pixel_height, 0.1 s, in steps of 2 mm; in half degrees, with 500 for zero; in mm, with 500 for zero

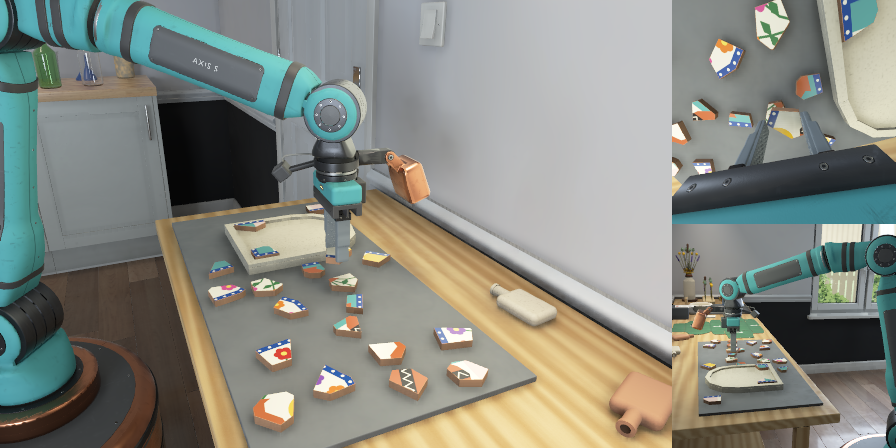R 0 349 757, 0 100 0, -30 0 95, 45. Camera 1204, 0 38 93, 100 0 0

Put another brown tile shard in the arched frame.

R306235427501461500496
